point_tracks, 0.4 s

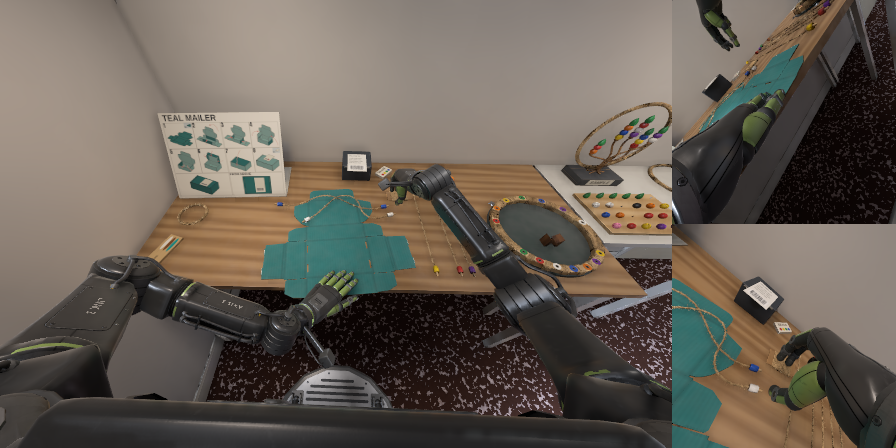R 198 -94 732, -1 47 88, -4 -88 47, 38, tips 15 21 124, 24 73 126, 6 73 125, -9 41 66, -21 39 59. L -7 242 646, 15 48 86, -61 73 -31, 31, tips 56 -104 75, 27 -144 96, 4 -154 101, -17 -145 97, -40 -123 85. Base. Head 2 50. Camera 1416, 0 -64 -77
0: (406.1, 169.1, 0.626)
1: (397.0, 201.5, 0.719)
2: (394.0, 187.0, 0.746)
3: (0.015, 0.021, 0.124)
4: (0.024, 0.073, 0.126)
5: (0.006, 0.073, 0.125)
6: (-0.009, 0.041, 0.066)
7: (-0.021, 0.039, 0.059)
10: (324.9, 299.1, 0.542)
11: (327.2, 314.5, 0.638)
12: (337.9, 299.7, 0.654)
13: (0.056, -0.104, 0.075)
14: (0.027, -0.144, 0.096)
15: (0.004, -0.154, 0.101)
16: (-0.017, -0.145, 0.097)
17: (-0.040, -0.123, 0.085)
base: (0.000, 0.000, 0.000)
head: (0.036, 0.874)

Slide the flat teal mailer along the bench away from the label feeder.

0: (406.1, 169.1, 0.626)
1: (397.0, 201.6, 0.719)
2: (394.0, 187.0, 0.746)
4: (0.024, 0.073, 0.125)
6: (-0.010, 0.041, 0.065)
10: (325.7, 285.1, 0.543)
11: (327.7, 302.6, 0.638)
12: (337.2, 289.1, 0.654)
14: (0.027, -0.143, 0.097)
15: (0.006, -0.147, 0.109)
16: (-0.017, -0.144, 0.098)
17: (-0.040, -0.122, 0.086)
